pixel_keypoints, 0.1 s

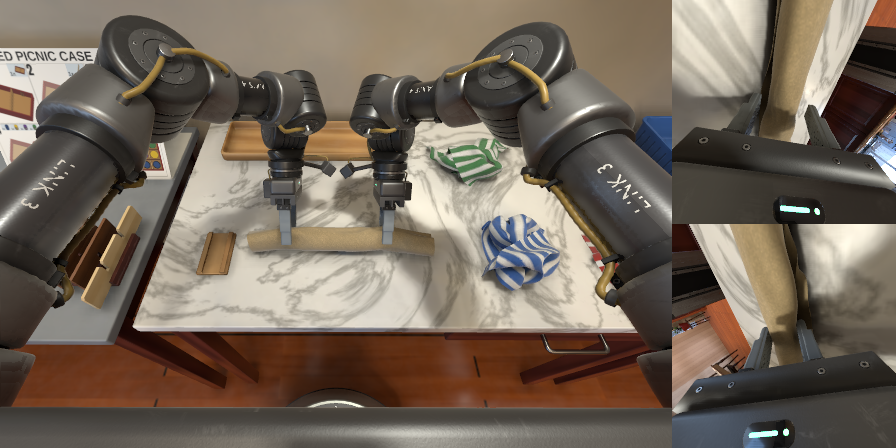R 105 23 649, -1 96 29, 0 -29 96, 34. L -99 19 646, -1 95 30, -1 30 -95, 62. Base. Head 0 54. Camera 1394, 0 -58 -81

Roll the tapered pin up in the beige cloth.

R551430500550520505546510496 L448419471448517488454491493 B500500500 E501500
